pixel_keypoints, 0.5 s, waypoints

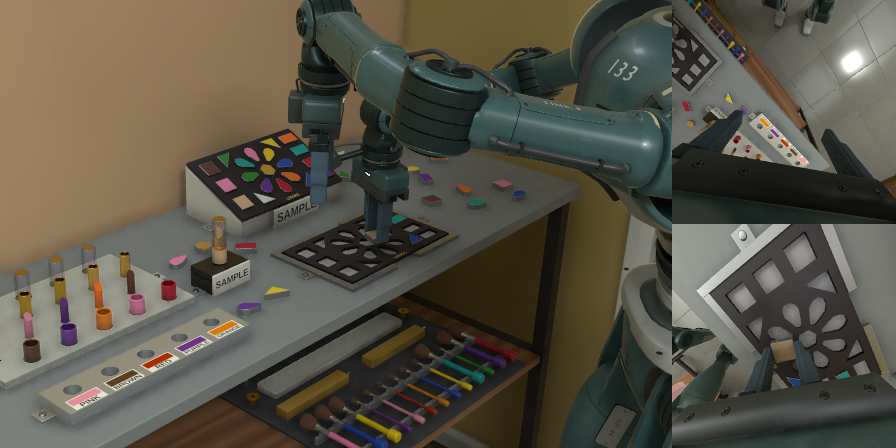R 69 10 1854, -4 91 42, -48 -38 79, 29. L -19 -62 1440, -4 91 42, -6 42 -91, 110. Base. Camera 1672, 3 -91 -42

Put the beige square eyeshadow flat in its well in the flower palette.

R516441464523549468503535462 L488298500 B500500500
